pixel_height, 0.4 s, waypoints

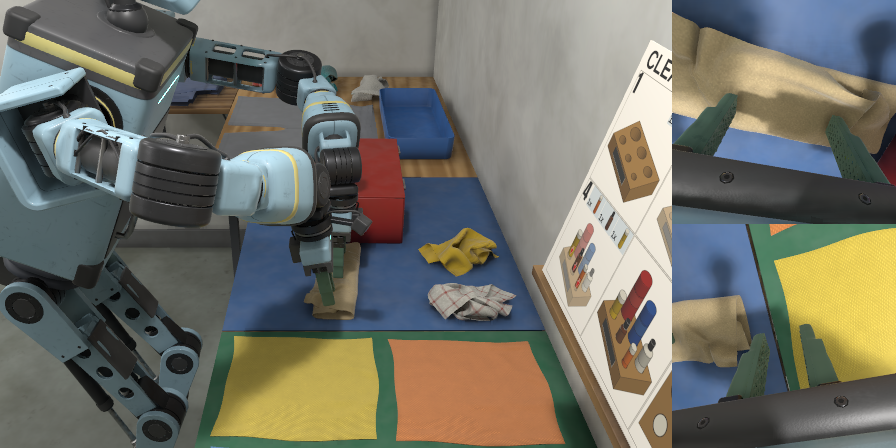R -15 667 960, 18 98 -1, 1 -1 -100, 30. L 6 724 1158, -1 100 -1, 6 1 100, 85. Base. Camera 769, 0 48 87, 100 0 0

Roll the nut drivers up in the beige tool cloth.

R327291102 L326261037500500500500 B500500500
